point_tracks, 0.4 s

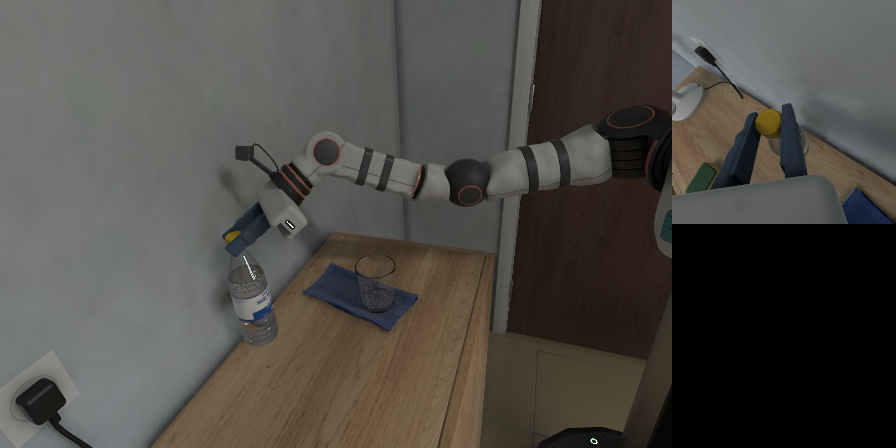R -172 22 672, -74 67 2, -35 -41 84, 31. Camera 556, -12 -87 -48
0: (285.0, 188.1, 0.669)
1: (233.5, 243.5, 0.650)
2: (229.5, 230.0, 0.693)

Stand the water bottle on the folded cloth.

0: (313.1, 169.1, 0.727)
1: (270.2, 221.5, 0.698)
2: (261.4, 212.2, 0.735)
